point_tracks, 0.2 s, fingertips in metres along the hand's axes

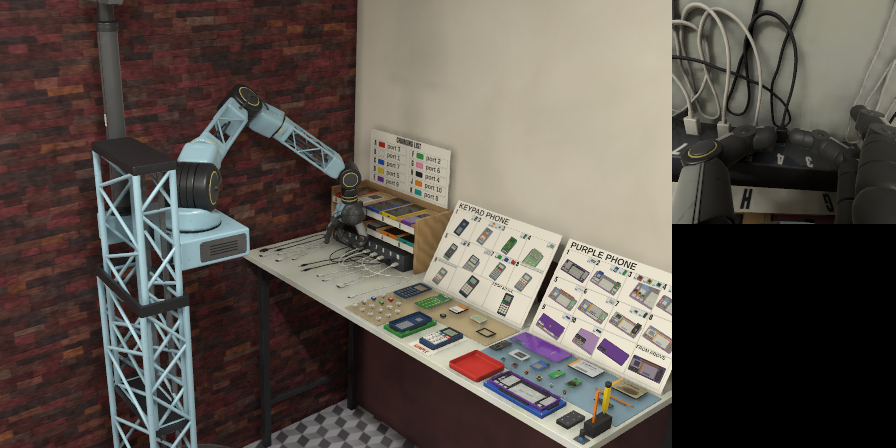R 55 74 2823, 4 89 46, -73 -29 62, 14, tips 0 -21 158, 30 95 176, 0 17 161, -30 95 176. Camera 1063, 1 -94 -34
0: (349.0, 214.0, 2.767)
1: (353.4, 244.5, 2.812)
2: (346.5, 241.6, 2.833)
3 thumb: (0.000, -0.021, 0.158)
4 index: (0.030, 0.095, 0.176)
5 middle: (0.000, 0.017, 0.161)
6 ring: (-0.030, 0.095, 0.176)

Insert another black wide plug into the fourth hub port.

0: (345.9, 215.1, 2.766)
1: (351.9, 245.6, 2.809)
2: (345.0, 242.9, 2.831)
3 thumb: (0.000, -0.022, 0.159)
6 ring: (-0.030, 0.095, 0.177)
